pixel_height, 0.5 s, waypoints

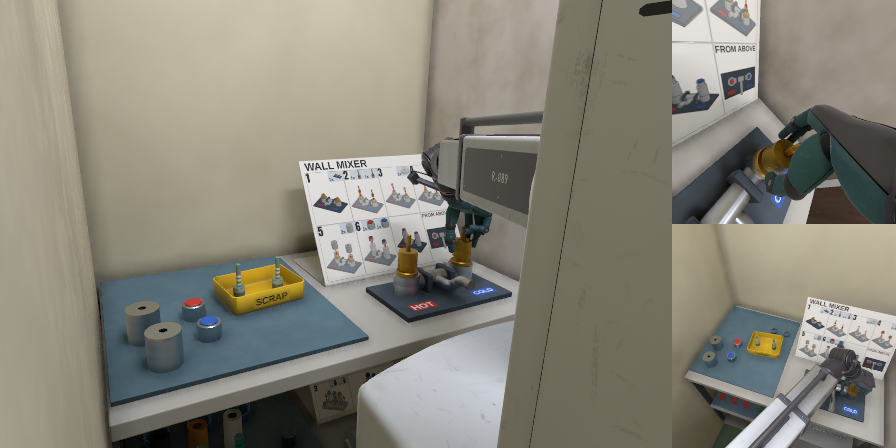R 290 331 999, 0 100 -1, 77 1 63, 52, tips 15 14 122, 24 81 123, 6 81 123, -9 31 77, -18 32 68. Base. Camera 433, 1 28 96, 100 -2 0

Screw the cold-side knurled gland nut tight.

R461243102502385501498t500501500i500497500m500498500r500500501l500501502 B500500500
